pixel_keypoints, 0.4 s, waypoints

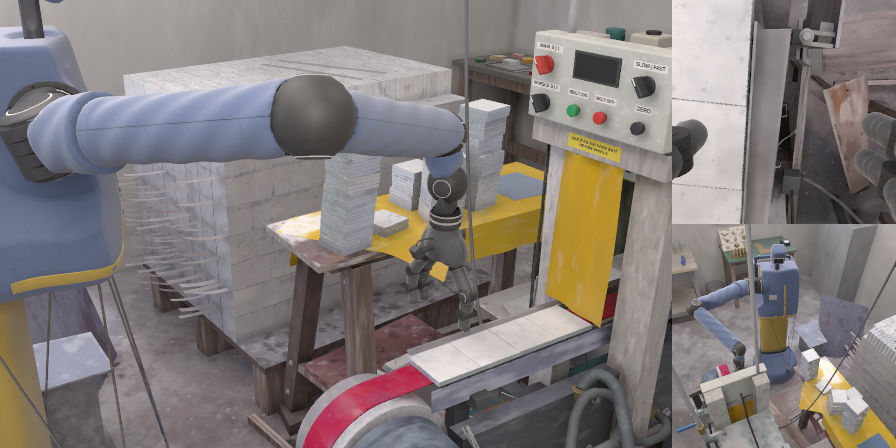R 211 166 1513, 1 92 39, -55 -32 77, 114, tips 0 -69 177, 15 67 178, -15 67 178. Base. Camera 1655, -1 -92 -39

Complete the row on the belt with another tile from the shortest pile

R601511562621606563577569559t500499500i500500500m500500500
